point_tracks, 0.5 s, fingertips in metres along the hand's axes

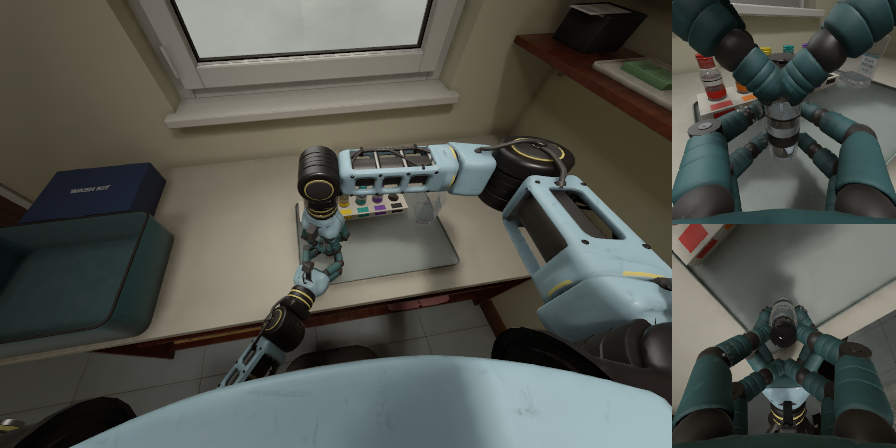R -25 45 539, 1 56 83, 90 36 -25, 18, tips 19 -17 130, 19 17 131, -19 5 126, -19 -5 126. L -18 68 596, 40 -66 64, 91 34 -23, 26, tips 19 20 130, 19 -22 130, -19 -22 130, -19 20 130. Base. Head -8 56. Camera 605, 0 -56 -83
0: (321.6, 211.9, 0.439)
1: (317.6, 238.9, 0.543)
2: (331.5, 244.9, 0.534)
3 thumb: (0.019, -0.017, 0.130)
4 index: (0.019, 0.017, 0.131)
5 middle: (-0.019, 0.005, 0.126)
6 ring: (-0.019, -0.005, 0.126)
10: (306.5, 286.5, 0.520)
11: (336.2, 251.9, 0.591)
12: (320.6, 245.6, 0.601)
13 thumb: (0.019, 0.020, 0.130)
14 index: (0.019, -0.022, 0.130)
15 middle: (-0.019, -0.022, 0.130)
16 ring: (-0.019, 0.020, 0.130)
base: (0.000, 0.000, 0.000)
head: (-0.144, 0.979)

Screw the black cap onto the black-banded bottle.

0: (317.1, 206.9, 0.447)
1: (319.7, 233.4, 0.553)
2: (321.7, 241.2, 0.540)
3 thumb: (0.019, 0.005, 0.121)
4 index: (0.019, -0.019, 0.109)
5 middle: (-0.019, -0.016, 0.113)
6 ring: (-0.019, 0.016, 0.113)
10: (306.6, 286.5, 0.520)
11: (333.7, 250.9, 0.592)
12: (323.1, 246.6, 0.600)
13 thumb: (0.019, 0.005, 0.124)
14 index: (0.019, 0.002, 0.120)
15 middle: (-0.019, 0.002, 0.120)
16 ring: (-0.019, -0.005, 0.119)
